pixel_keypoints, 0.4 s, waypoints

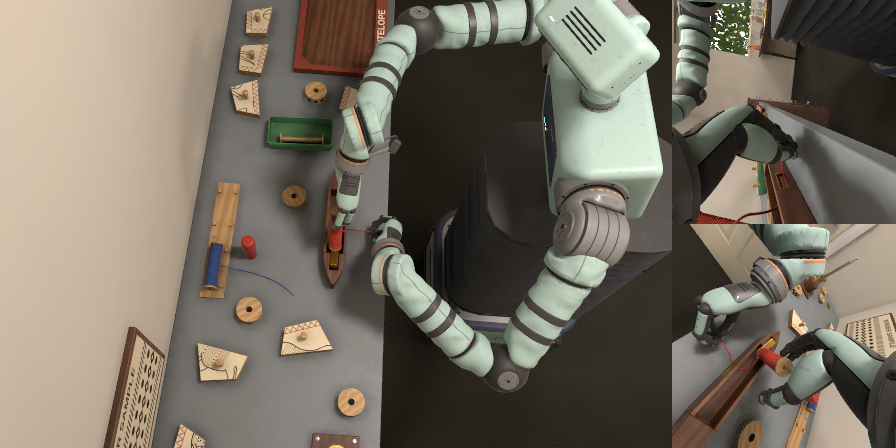R 10 -36 1207, -23 23 95, -10 96 -26, 55, tips 13 6 105, 18 74 105, 3 73 105. L 84 20 1301, -44 0 90, -48 84 -24, 0, tips 12 -33 105, 18 -39 104, 3 -43 104. Base. Camera 1213, 4 -41 -91

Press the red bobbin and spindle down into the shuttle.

R518428535506430531502478533t500500500i500500500 L576534490544537492550521492t502492498i499503498m500500500 B500500500
